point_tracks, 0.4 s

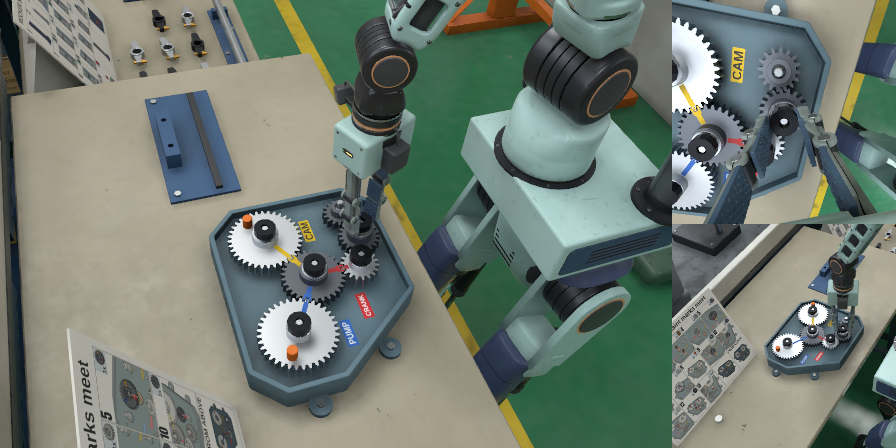R 39 -16 980, -7 65 76, 71 -50 49, 32. Base. Camera 828, 7 -65 -75
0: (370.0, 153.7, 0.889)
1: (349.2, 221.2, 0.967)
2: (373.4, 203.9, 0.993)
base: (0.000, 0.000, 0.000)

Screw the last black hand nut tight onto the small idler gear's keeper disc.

0: (370.1, 153.6, 0.889)
1: (345.8, 223.5, 0.963)
2: (376.5, 201.7, 0.996)
